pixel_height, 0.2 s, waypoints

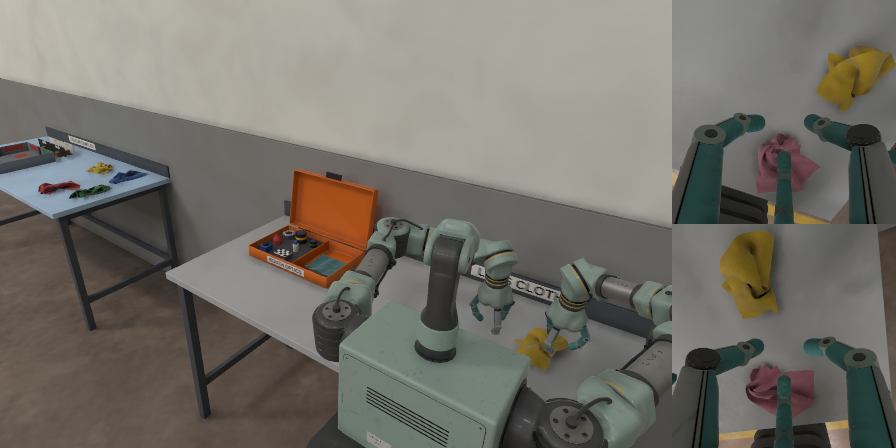R 604 807 956, 7 98 19, 13 18 -98, 51, tips 0 -34 145, 29 17 145, -29 17 145. L 454 805 1043, 13 98 15, 90 -18 40, 51, tips 0 34 146, 29 -16 146, -29 -16 146. Base. Camera 966, 0 43 90, 100 -1 0

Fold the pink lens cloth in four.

R551352139494462497508t500497501i504503501m496503501 L487342141497489503508t500504501i504497501m495497501 B500500500
